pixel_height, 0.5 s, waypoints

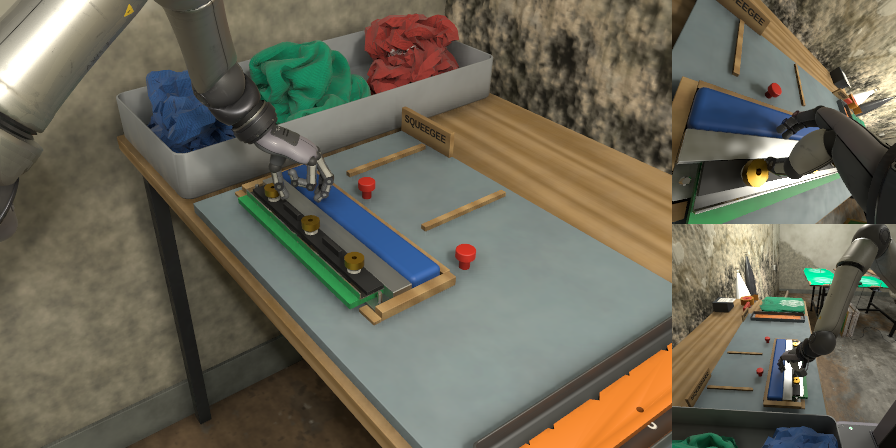R -68 524 847, 0 100 0, 100 0 -8, 36, tips 9 17 104, 20 65 105, 6 66 106, -8 34 55. Base. Camera 582, -2 57 82, 100 3 0

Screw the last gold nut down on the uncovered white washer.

R282188058500501500513t503487501i500500500m500500500r500500499 B500500500
